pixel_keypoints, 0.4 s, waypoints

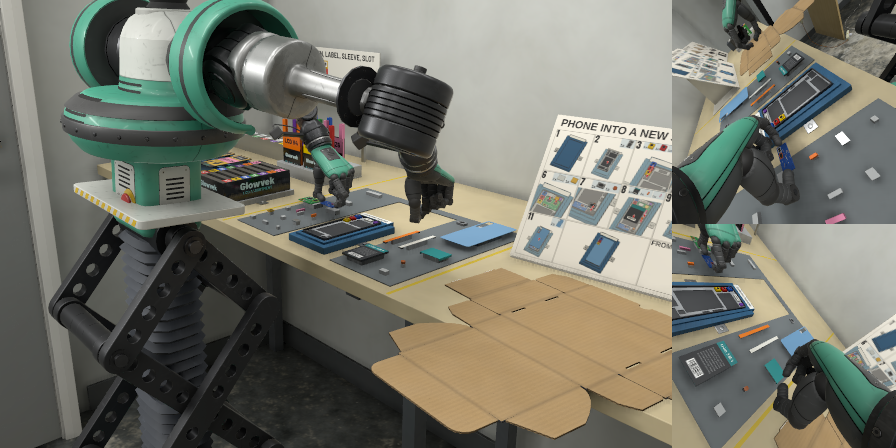R 159 -3 1345, 2 94 33, 43 -30 85, 2, tips 17 34 107, 18 60 108, 6 43 75, -10 40 66, -21 39 60. L -13 -41 1660, 0 94 33, -63 -26 73, 24, tips 17 -20 107, 17 -73 108, 6 -44 65, -10 -41 58, -21 -41 53. Base. Camera 522, -1 -95 -32

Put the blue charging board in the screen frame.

R585403500581499498586492502t500499500i500500500m500500500r501500500l500500500 L485409441481486441488491447t500495499i501505499m500499500r499499499l500499499 B500500500
